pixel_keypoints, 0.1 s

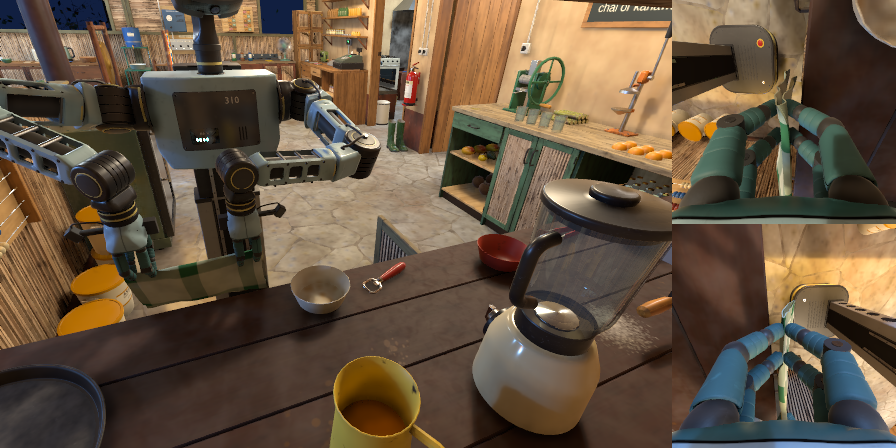R -397 95 687, -7 79 60, -36 -58 73, 0, tips 19 -6 132, 19 9 132, -19 6 132, -19 -8 132. L -202 74 771, -6 80 60, 36 58 -73, 0, tips 19 5 132, 19 -9 132, -19 -6 133, -19 8 133. Camera 1400, 2 -87 -50

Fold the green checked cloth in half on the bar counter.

R289534460308601478309590476t500533476i500455462m500457461r500544461 L410510469415572484414562483t500468476i500545462m500546458r500455460
